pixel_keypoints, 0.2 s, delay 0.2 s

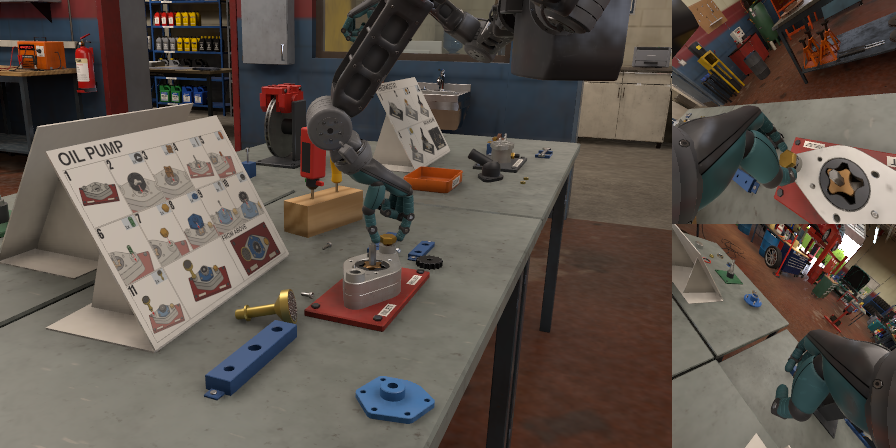R 71 -517 1812, -1 96 30, -100 -3 4, 13, tips 17 27 107, 17 67 108, 6 43 74, -10 41 66. L 91 18 1088, 0 96 29, -94 10 -34, 18, tips 15 -24 124, 16 -68 126, 7 -45 63, -11 -43 56. Base. Camera 417, 1 -96 -29

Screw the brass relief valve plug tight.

R525165500 L553412500540516498562512502t500501500i500496500m499501510r501502509
